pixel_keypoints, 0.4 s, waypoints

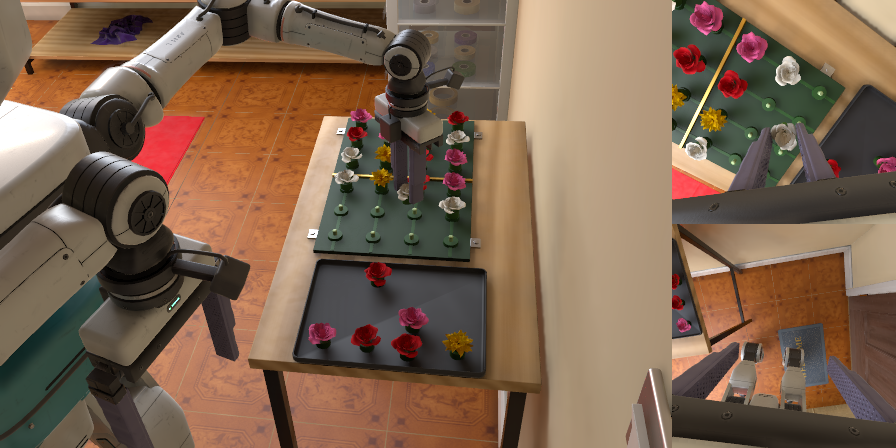R -148 175 713, 7 75 66, -44 62 -65, 128. L 127 -61 1253, 7 76 65, 52 53 -67, 35. Base. Camera 889, -7 -75 -66

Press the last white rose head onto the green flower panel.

L576368542585459542569439538 B500500500
